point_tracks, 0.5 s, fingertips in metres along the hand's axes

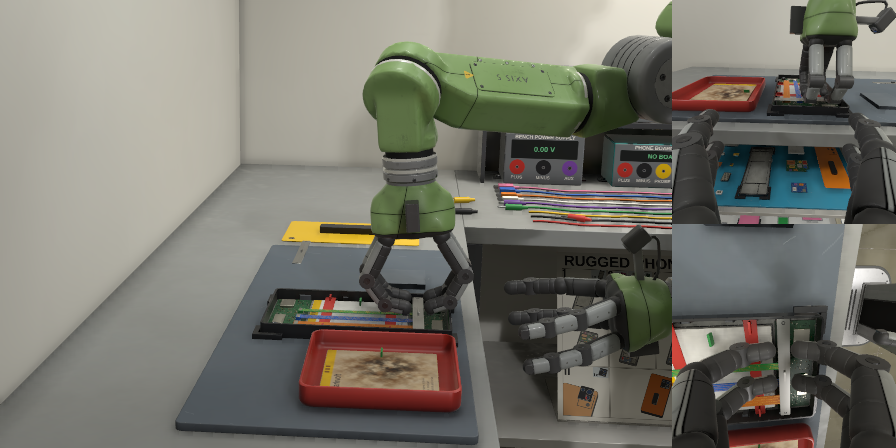R 92 98 1129, 7 97 22, 100 -5 -8, 13, tips 18 -14 130, 18 14 131, -18 15 131, -18 -14 131. L 201 106 1064, -99 13 10, 7 -23 97, 126, tips 18 74 147, 18 -74 147, -18 -74 146, -18 74 147. Base. Camera 379, 1 -97 -24
0: (411.3, 205.6, 1.103)
1: (402.4, 310.4, 1.131)
2: (431.6, 309.0, 1.128)
3 thumb: (0.018, -0.014, 0.130)
4 index: (0.018, 0.014, 0.131)
5 middle: (-0.018, 0.015, 0.131)
6 ring: (-0.018, -0.014, 0.131)
10: (639.6, 309.0, 1.052)
11: (517.1, 301.9, 1.135)
12: (532.8, 347.4, 0.993)
13 thumb: (0.018, 0.074, 0.147)
14 index: (0.018, -0.074, 0.147)
15 middle: (-0.018, -0.074, 0.146)
16 ring: (-0.018, 0.074, 0.147)
base: (0.000, 0.000, 0.000)

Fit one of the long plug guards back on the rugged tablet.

0: (411.7, 205.2, 1.095)
1: (405.2, 310.6, 1.123)
2: (429.9, 309.4, 1.121)
3 thumb: (0.018, -0.010, 0.131)
4 index: (0.018, 0.010, 0.131)
5 middle: (-0.018, 0.010, 0.131)
6 ring: (-0.018, -0.010, 0.131)
10: (639.6, 309.0, 1.052)
11: (517.2, 301.8, 1.135)
12: (532.8, 347.5, 0.993)
